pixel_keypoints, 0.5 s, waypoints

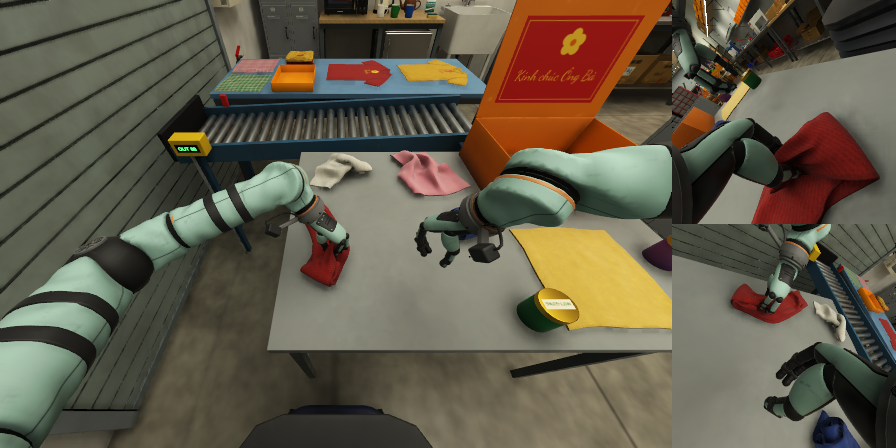R 185 60 424, 14 78 60, -55 -44 70, 26, tips 12 20 104, 17 59 105, 3 59 105. L -7 67 535, 0 64 77, -96 -22 19, 1, tips 13 -29 105, 18 -43 106, 3 -42 106. Base. Head 0 36. Camera 475, 0 -64 -77

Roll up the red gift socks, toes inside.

R606466499608557495586536504t500500500i500500500m500500500 L498475479491538450496540454t506458474i496528483m501515490 B500501500
